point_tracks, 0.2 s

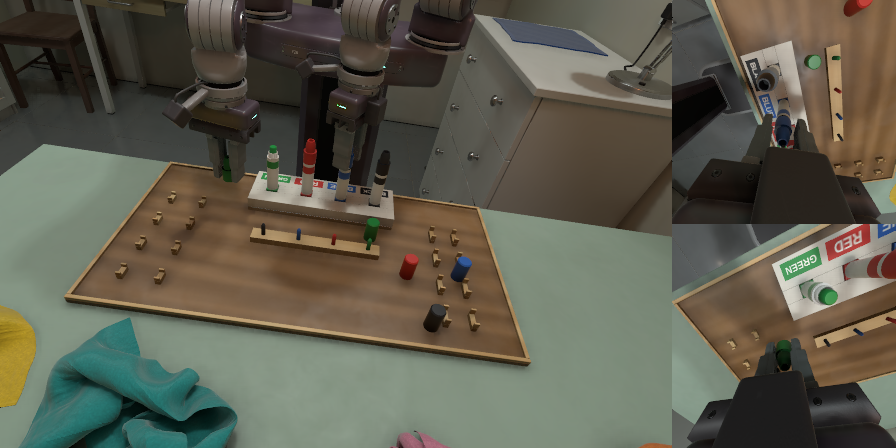R -178 -90 623, -12 75 66, 95 27 -14, 21. L 20 -117 649, -12 74 66, -50 53 -69, 32. Base. Camera 465, 12 -74 -66
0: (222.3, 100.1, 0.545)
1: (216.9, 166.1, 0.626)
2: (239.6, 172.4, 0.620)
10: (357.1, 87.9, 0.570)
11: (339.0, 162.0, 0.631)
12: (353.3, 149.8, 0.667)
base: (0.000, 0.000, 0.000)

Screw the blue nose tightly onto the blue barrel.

0: (222.4, 100.0, 0.545)
1: (222.7, 167.7, 0.625)
2: (233.8, 170.7, 0.622)
10: (357.1, 87.8, 0.572)
11: (341.8, 160.6, 0.636)
12: (350.5, 150.8, 0.664)
